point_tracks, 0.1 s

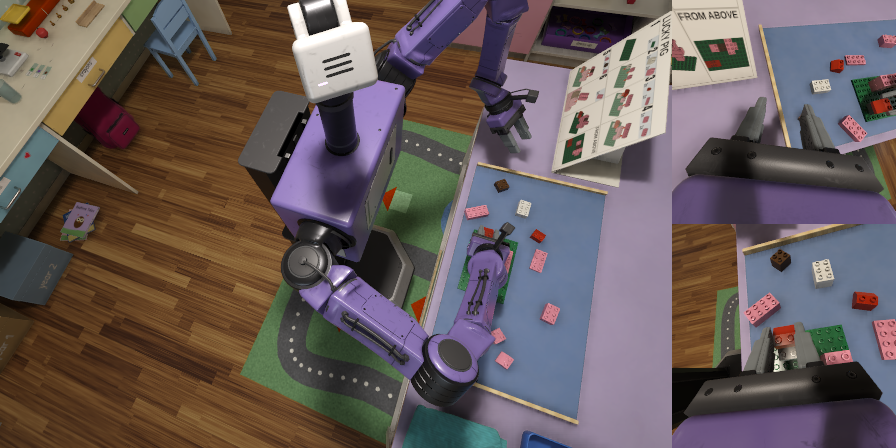R 434 26 1025, 36 -41 84, 92 31 -24, 30. L 528 -235 1032, 62 67 42, -65 73 -20, 48. Base. Camera 1077, -13 -37 -92
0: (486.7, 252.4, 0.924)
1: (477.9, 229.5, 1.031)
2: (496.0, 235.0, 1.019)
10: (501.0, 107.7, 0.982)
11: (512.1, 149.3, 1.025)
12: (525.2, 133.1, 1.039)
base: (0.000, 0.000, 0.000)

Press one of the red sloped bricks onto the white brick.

0: (486.3, 253.3, 0.928)
1: (483.0, 232.1, 1.031)
2: (490.1, 234.3, 1.026)
